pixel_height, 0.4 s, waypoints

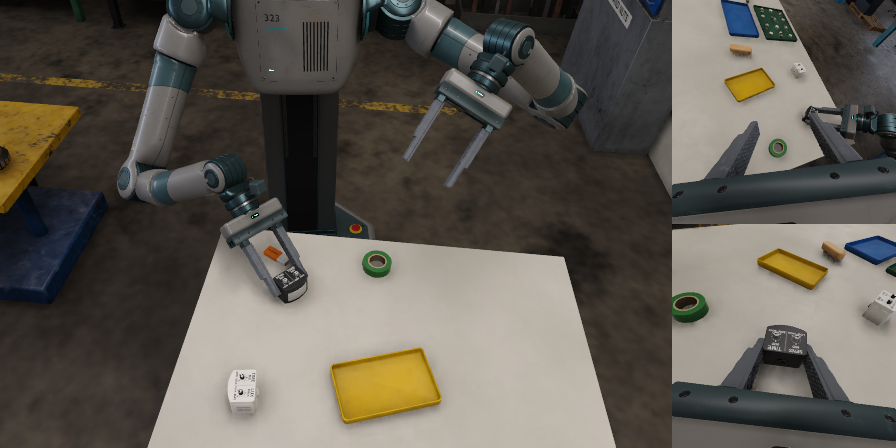R -74 864 682, 52 61 -60, -76 0 -66, 59. L 187 607 746, -50 68 -53, -86 -41 30, 80. Camera 888, 2 71 70, 100 -3 0

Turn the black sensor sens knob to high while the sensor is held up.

R288279031499498504490 L427169280503498502493
